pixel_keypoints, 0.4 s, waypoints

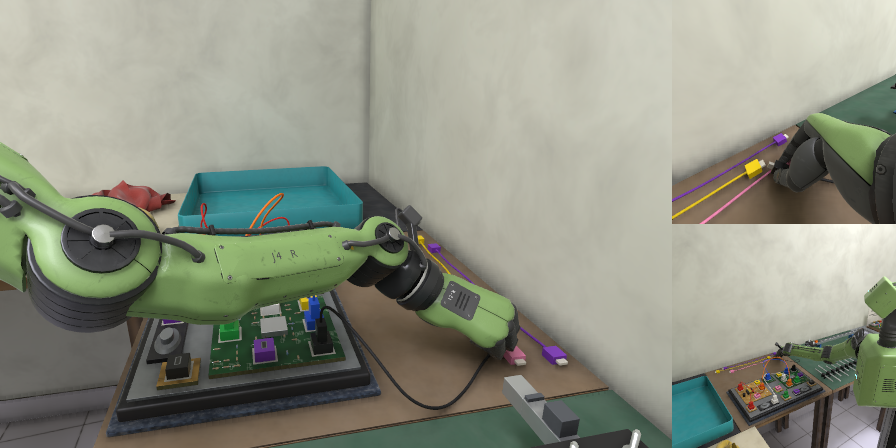R 212 151 599, 43 59 69, 78 15 -61, 0, tips 15 36 124, 16 57 125, 7 44 69, -10 41 60. Base. Camera 359, -1 -95 -32

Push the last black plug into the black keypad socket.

R634560469648627475666630471t501512496i502489496m500500496r500501498 B500500500
